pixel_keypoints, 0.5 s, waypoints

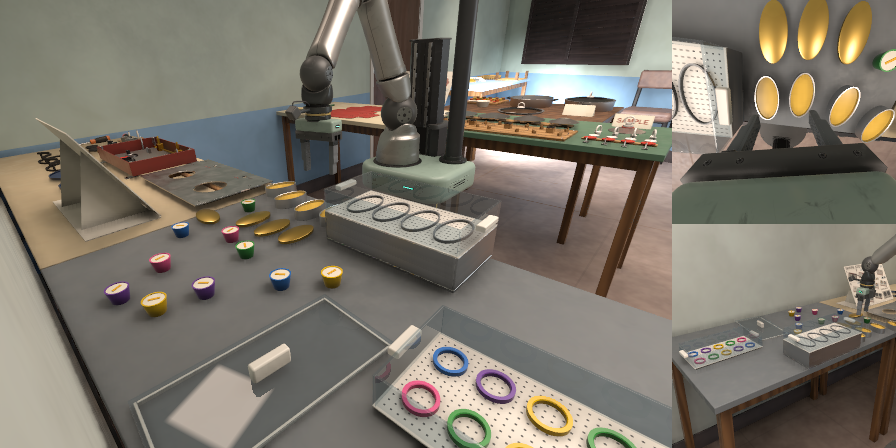R -42 -146 918, 2 92 39, -84 -20 50, 70. Base. Camera 405, -4 -90 -43

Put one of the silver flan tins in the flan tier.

R469393556484462553462451563
